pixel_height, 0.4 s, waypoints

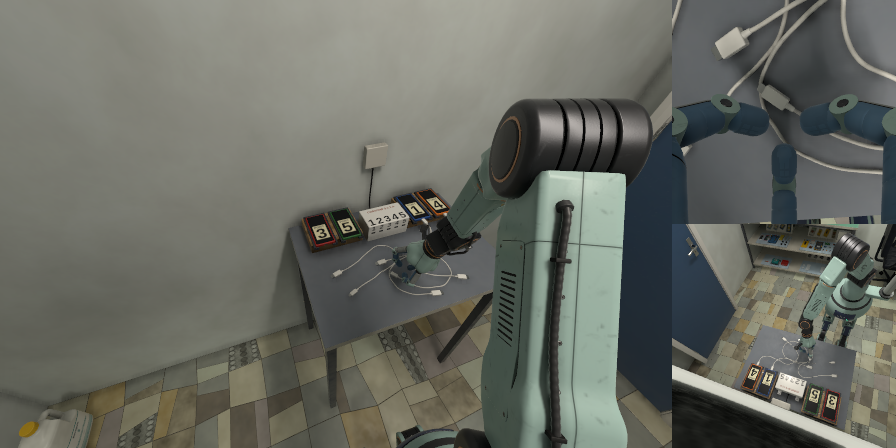R 208 669 480, -29 93 23, 72 37 -58, 24, tips 0 -20 132, 17 10 133, -17 10 132. Base. Camera 713, 0 70 71, 100 0 0

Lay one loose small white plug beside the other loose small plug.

R392273007496495495499t500500500i500500500m500500500 B500500500
